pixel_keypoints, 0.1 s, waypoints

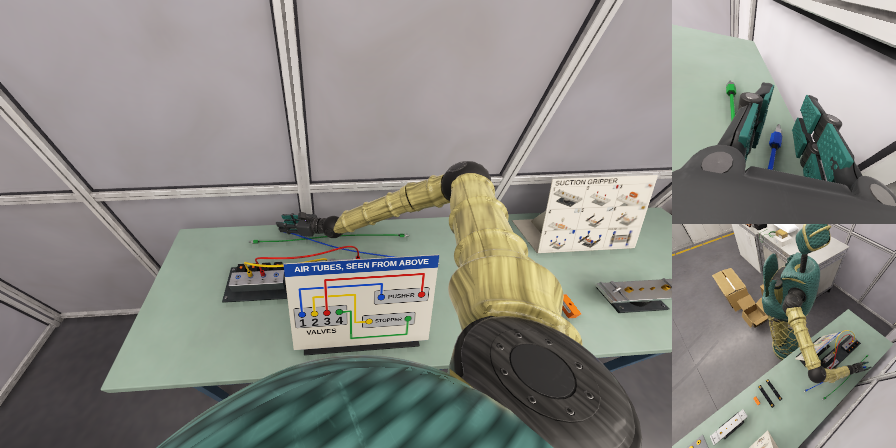R -218 -3 1071, -90 -6 42, 35 -67 65, 36. Base. Head -30 46. Camera 835, 0 -69 -72

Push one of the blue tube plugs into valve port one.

R472501502445505502451492502 B500500500 E502500
